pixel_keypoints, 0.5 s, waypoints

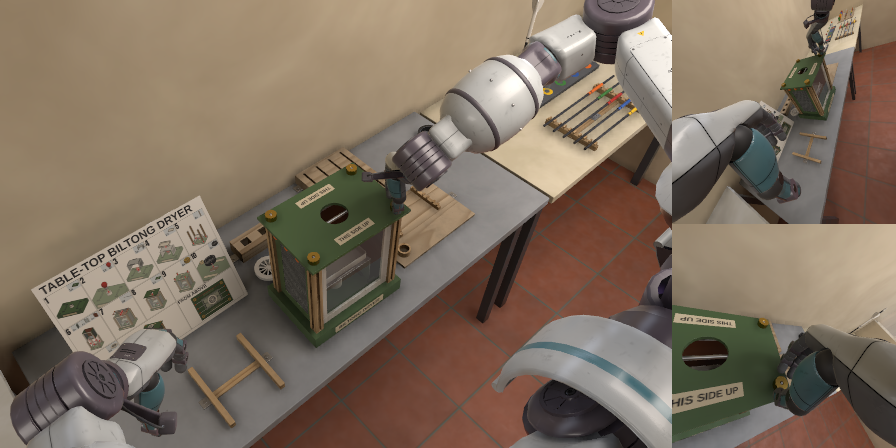R 135 -53 1288, 1 66 75, -1 -75 66, 26, tips 22 36 152, 33 83 154, 9 83 153. L -251 249 849, 0 66 75, -8 75 -66, 77, tips 21 -9 154, 30 -106 155, 6 -107 154. Base. Camera 1241, 0 -66 -75

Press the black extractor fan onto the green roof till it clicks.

R565372463562450463560423468t500495502i501503501m500503501 L310691500t500500500i500500500m500500500 B500500500
